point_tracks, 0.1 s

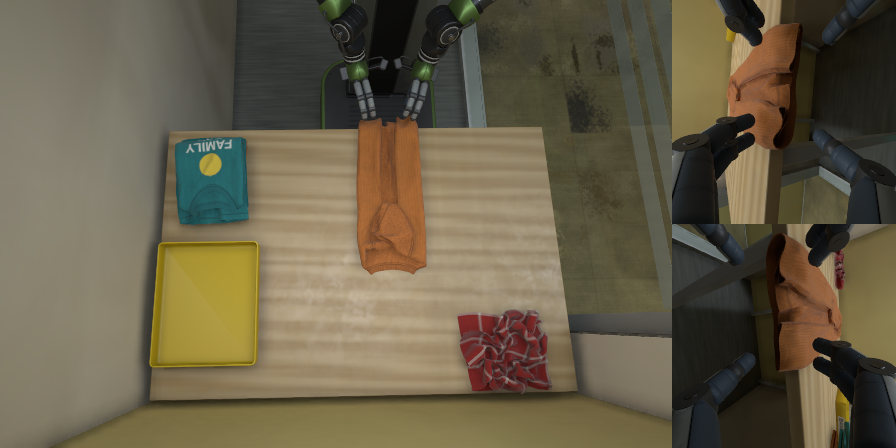R 87 -310 1189, 25 93 28, 2 28 -96, 63, tips 0 -41 146, 12 39 147, -12 39 146. L 201 -311 1190, -30 91 27, -1 -28 96, 63, tips 0 41 146, 12 -39 147, -12 -39 147. Base. Camera 1093, 1 -22 -97
0: (355.9, 68.0, 1.155)
1: (364.7, 111.7, 1.229)
2: (367.4, 112.7, 1.149)
3: (0.000, -0.041, 0.146)
4: (0.012, 0.039, 0.147)
5: (-0.012, 0.039, 0.146)
10: (422.0, 68.8, 1.158)
11: (404.2, 111.6, 1.230)
12: (409.3, 112.6, 1.150)
13: (0.000, 0.041, 0.146)
14: (0.012, -0.039, 0.147)
15: (-0.012, -0.039, 0.147)
base: (0.000, 0.000, 0.000)

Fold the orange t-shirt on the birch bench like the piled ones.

0: (355.8, 74.1, 1.158)
1: (364.6, 117.4, 1.233)
2: (367.4, 118.6, 1.148)
3: (0.000, -0.044, 0.146)
4: (0.012, 0.042, 0.147)
5: (-0.012, 0.042, 0.146)
10: (421.5, 74.8, 1.160)
11: (403.5, 117.3, 1.234)
12: (409.0, 118.5, 1.149)
13: (0.000, 0.044, 0.146)
14: (0.012, -0.042, 0.147)
15: (-0.012, -0.042, 0.147)
